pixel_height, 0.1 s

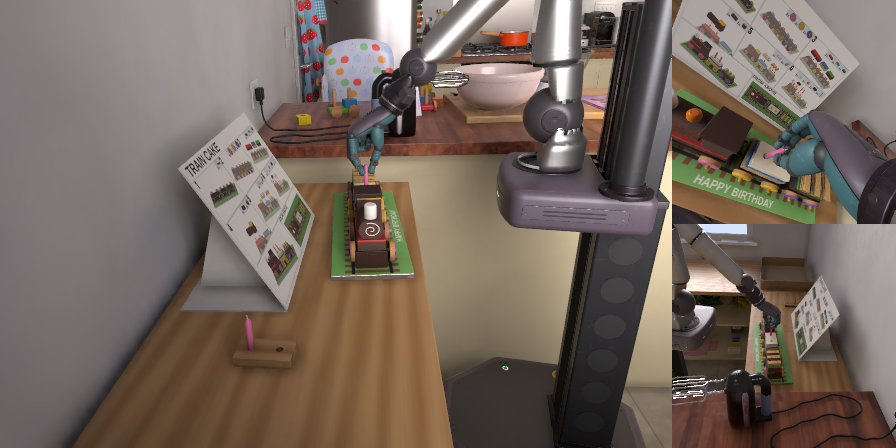R 53 342 1079, 2 100 0, -100 2 8, 2, tips 15 37 125, 24 56 126, 6 52 126, -10 40 63, -21 39 57. Base. Camera 494, -2 40 92, 100 4 0

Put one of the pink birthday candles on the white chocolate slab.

R365170144500500500498t500505499i499497499m500497499r500500500l501500501 B500500500
